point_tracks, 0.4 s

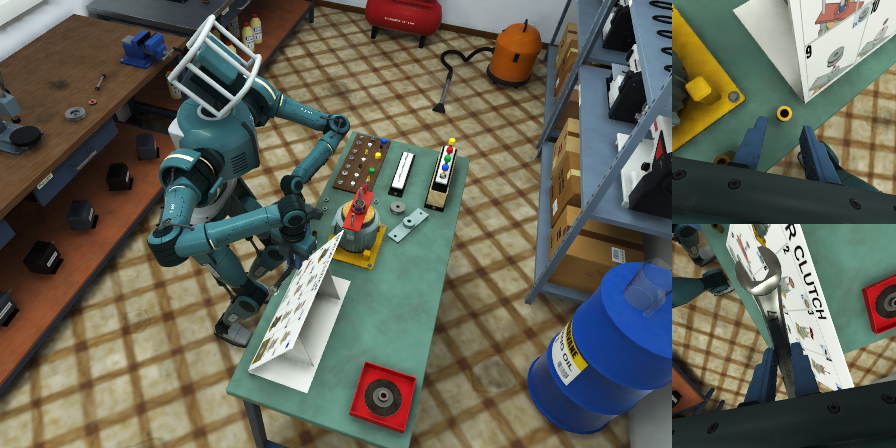R -112 104 1289, -4 65 76, 86 40 -31, 17. L -118 57 1683, 15 92 37, -93 26 -27, 38. Base. Camera 2150, 4 -65 -76
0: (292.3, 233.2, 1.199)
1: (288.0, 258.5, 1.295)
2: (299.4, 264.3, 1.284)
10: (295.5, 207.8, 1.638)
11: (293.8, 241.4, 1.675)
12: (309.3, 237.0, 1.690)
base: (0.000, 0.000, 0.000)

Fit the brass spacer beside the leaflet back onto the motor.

0: (292.4, 233.1, 1.198)
1: (290.7, 259.7, 1.292)
2: (296.8, 262.9, 1.286)
10: (297.9, 219.8, 1.656)
11: (296.1, 252.9, 1.693)
12: (311.4, 248.5, 1.708)
